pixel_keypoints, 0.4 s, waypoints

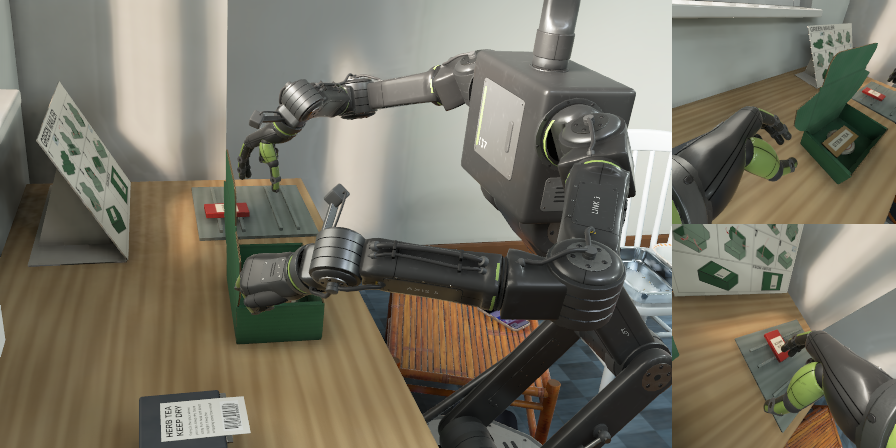R -162 -95 1571, -6 91 42, -72 -33 62, 81, tips 15 -1 124, 24 95 126, 6 95 125, -10 41 66, -21 40 59. L -91 101 1104, 3 43 90, 99 13 -10, 28, tips 15 -25 125, 24 -68 125, 6 -69 126, -10 -40 66, -21 -39 60. Base. Camera 739, 7 -90 -42

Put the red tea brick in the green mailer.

R395345560398433554391410563t500501500i500500500m500500500r500500499l500500500 L430552500456601500423595500t500500500i500499501m500500500r500500499l500500500
